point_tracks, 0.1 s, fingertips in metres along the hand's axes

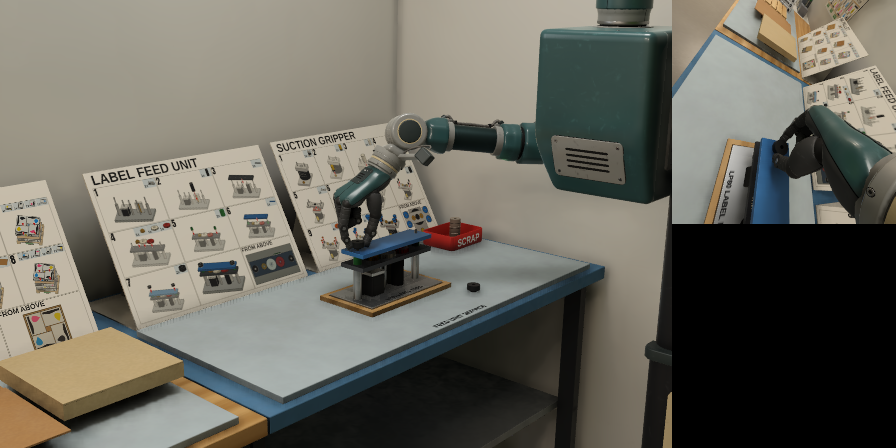R 40 32 1661, -1 96 26, -90 10 -43, 10, tips 15 30 124, 15 63 125, 6 45 63, -10 43 56, -22 42 51. Base. Camera 597, 0 -97 -26
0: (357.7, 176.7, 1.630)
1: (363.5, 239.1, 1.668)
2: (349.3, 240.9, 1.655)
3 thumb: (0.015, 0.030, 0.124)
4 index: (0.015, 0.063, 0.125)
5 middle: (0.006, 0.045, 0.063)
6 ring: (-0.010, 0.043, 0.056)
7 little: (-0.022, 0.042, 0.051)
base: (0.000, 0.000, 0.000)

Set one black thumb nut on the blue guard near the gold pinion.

0: (357.6, 176.8, 1.629)
1: (361.4, 239.6, 1.664)
2: (351.4, 240.6, 1.657)
3 thumb: (0.016, 0.044, 0.120)
4 index: (0.017, 0.051, 0.121)
5 middle: (0.006, 0.044, 0.063)
7 little: (-0.021, 0.041, 0.051)
